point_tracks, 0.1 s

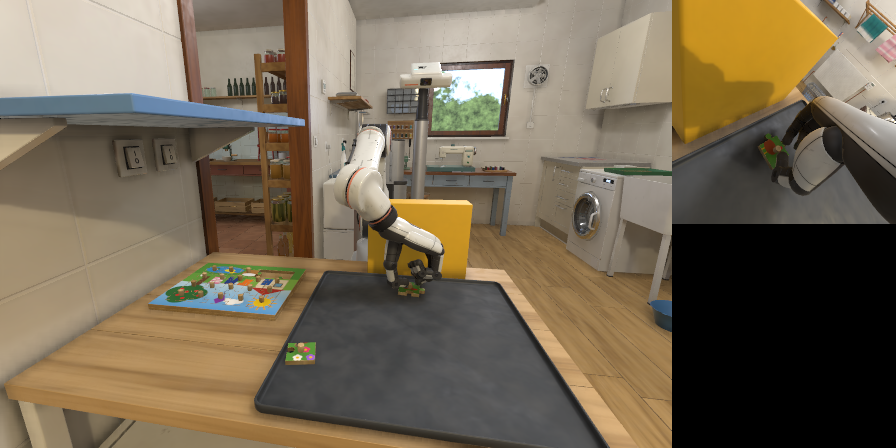R 183 152 795, 6 96 27, 97 -12 23, 5, tips 24 48 155, 25 86 157, 9 61 105, -14 57 94, -30 55 84. Base. Camera 377, -1 -97 -26
0: (411.7, 238.8, 0.762)
1: (406.7, 287.1, 0.792)
2: (416.1, 285.4, 0.797)
3: (0.024, 0.048, 0.155)
4: (0.025, 0.086, 0.157)
5: (0.009, 0.061, 0.105)
6: (-0.014, 0.057, 0.094)
7: (-0.030, 0.055, 0.084)
base: (0.000, 0.000, 0.000)

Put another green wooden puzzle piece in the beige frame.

0: (409.7, 241.4, 0.772)
1: (405.7, 288.8, 0.802)
2: (413.4, 287.4, 0.807)
3: (0.024, 0.049, 0.155)
4: (0.026, 0.080, 0.157)
6: (-0.014, 0.058, 0.094)
